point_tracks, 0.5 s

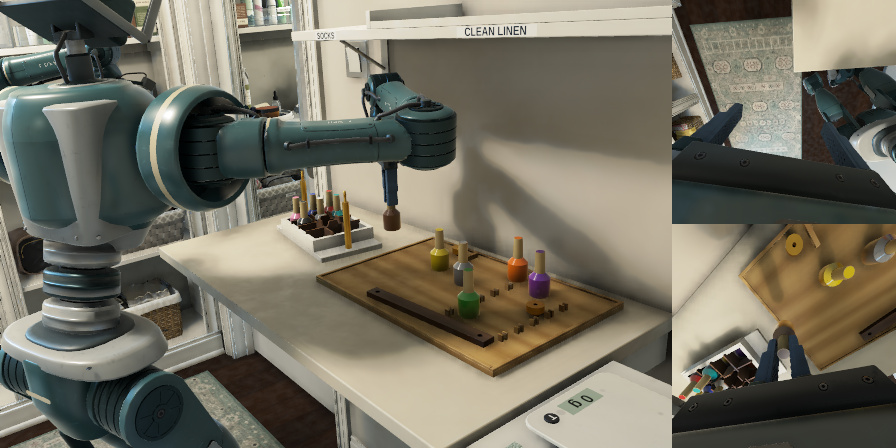R 108 -52 1244, 8 95 31, 16 29 -94, 15. L -474 -163 1391, 7 94 32, 30 28 -91, 110. Base. Camera 483, -8 -95 -32
0: (386.4, 136.2, 1.207)
1: (387.6, 194.4, 1.260)
2: (391.9, 198.9, 1.227)
10: (109.1, 93.5, 1.353)
11: (119.1, 154.1, 1.332)
12: (119.5, 143.7, 1.450)
base: (0.000, 0.000, 0.000)

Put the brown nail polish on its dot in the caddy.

0: (345.9, 125.4, 1.293)
1: (349.2, 181.0, 1.340)
2: (350.9, 183.3, 1.321)
10: (109.0, 93.7, 1.353)
11: (119.1, 154.2, 1.332)
12: (119.5, 143.8, 1.450)
